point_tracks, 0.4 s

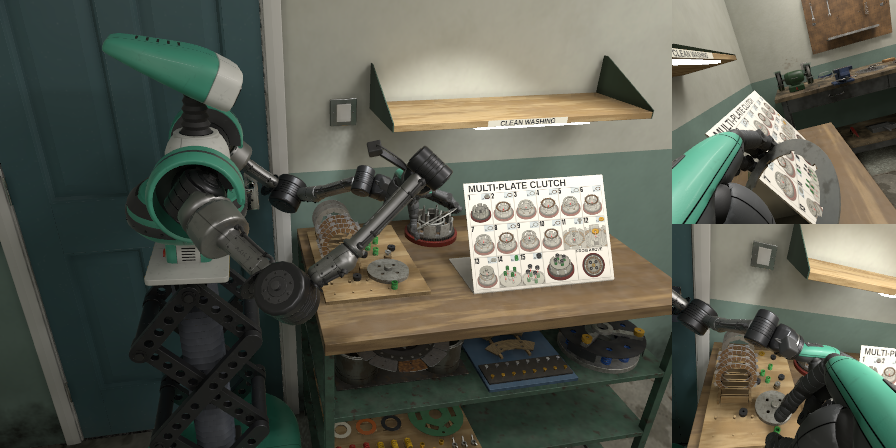R 106 -33 1112, -37 67 64, 26 -58 77, 3, tips 15 34 124, 16 59 125, 6 44 75, -10 40 66, -22 39 59. L 262 -3 1339, 54 84 12, -83 55 -12, 96, tips 15 18 119, 21 -113 120, 4 -109 123, -12 -106 122, -28 -104 102. Base. Camera 801, 0 -90 -44
0: (410.4, 165.6, 1.035)
1: (383.5, 210.4, 1.103)
2: (385.5, 204.4, 1.120)
3: (0.015, 0.034, 0.124)
4: (0.016, 0.059, 0.125)
5: (0.006, 0.044, 0.075)
6: (-0.010, 0.040, 0.066)
7: (-0.022, 0.039, 0.059)
10: (412.5, 182.5, 1.325)
11: (418.5, 234.2, 1.332)
12: (454.7, 209.6, 1.346)
13: (0.015, 0.018, 0.119)
14: (0.021, -0.113, 0.120)
15: (0.004, -0.109, 0.123)
16: (-0.012, -0.106, 0.122)
17: (-0.028, -0.104, 0.102)
base: (0.000, 0.000, 0.000)

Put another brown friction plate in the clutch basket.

0: (409.8, 166.1, 1.040)
1: (382.9, 210.7, 1.108)
2: (384.9, 204.8, 1.125)
3: (0.015, 0.035, 0.124)
4: (0.016, 0.060, 0.126)
5: (0.006, 0.043, 0.074)
7: (-0.021, 0.039, 0.059)
10: (409.0, 178.8, 1.349)
11: (406.5, 224.7, 1.409)
12: (435.5, 198.3, 1.440)
13: (0.015, 0.015, 0.120)
14: (0.020, -0.108, 0.122)
15: (0.004, -0.107, 0.123)
16: (-0.012, -0.104, 0.123)
